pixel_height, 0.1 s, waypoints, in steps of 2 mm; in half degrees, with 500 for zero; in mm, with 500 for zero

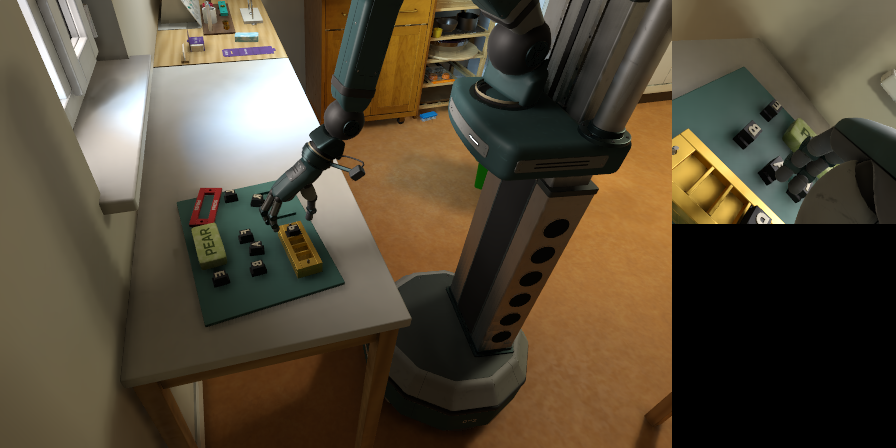R -75 603 673, -2 100 4, -91 0 -41, 59, tips 15 9 124, 21 84 126, 4 84 126. Camera 1479, 2 67 74, 100 -3 0

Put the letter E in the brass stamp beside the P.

R255233445500500500501t500500500i499501500m500501500
